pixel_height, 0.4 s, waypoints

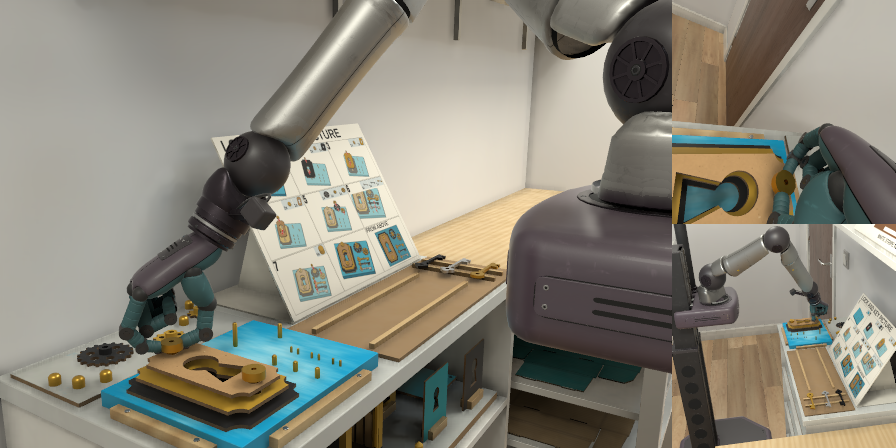R -187 300 677, 1 100 -1, -92 1 -38, 9, tips 17 29 106, 18 62 108, 6 45 62, -10 42 56, -22 42 51. Base. Camera 346, 0 22 98, 100 0 0

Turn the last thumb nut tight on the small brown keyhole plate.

R172351047502628500491t501506497i501492496m500500500r500500500l501499500 B500500500
